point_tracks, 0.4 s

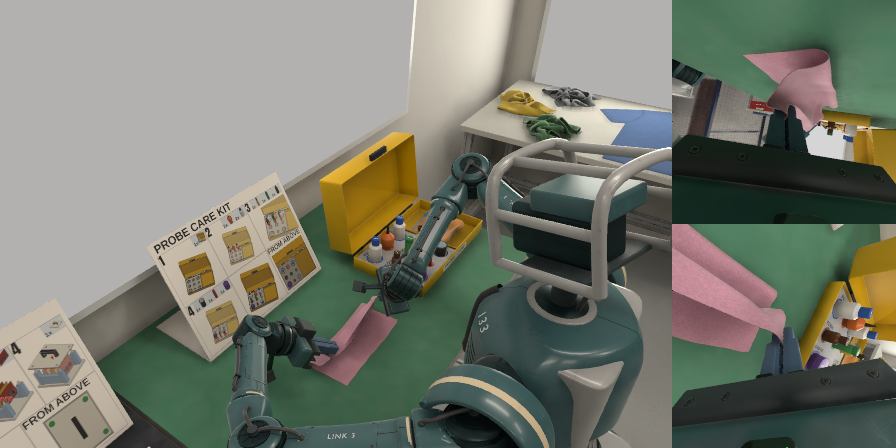R 117 176 1326, -13 26 96, -22 -95 23, 2. L -10 272 1188, 75 26 61, -43 -51 74, 2. Base. Camera 1753, 0 -83 -56
0: (394.1, 287.5, 1.211)
1: (383.5, 298.9, 1.324)
2: (381.4, 290.2, 1.329)
10: (286.8, 339.2, 1.114)
11: (328.2, 343.0, 1.196)
12: (332.4, 349.7, 1.180)
base: (0.000, 0.000, 0.000)

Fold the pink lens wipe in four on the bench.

0: (381.6, 270.2, 1.213)
1: (373.5, 284.2, 1.324)
2: (370.9, 276.5, 1.329)
10: (277.1, 327.8, 1.109)
11: (317.4, 330.1, 1.196)
12: (321.9, 335.8, 1.181)
